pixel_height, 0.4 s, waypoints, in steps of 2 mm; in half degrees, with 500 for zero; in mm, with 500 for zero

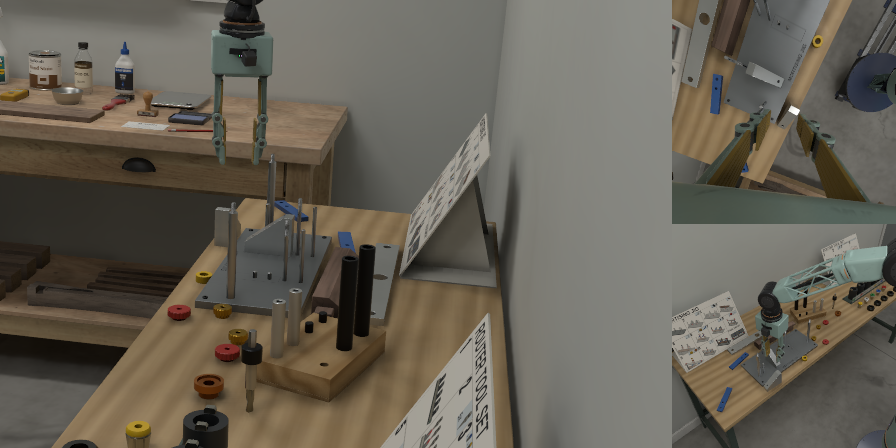R -167 504 2025, 1 100 0, -99 1 -15, 54. Camera 1558, 2 30 95, 100 -6 0

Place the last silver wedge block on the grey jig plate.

R227170503501538501500
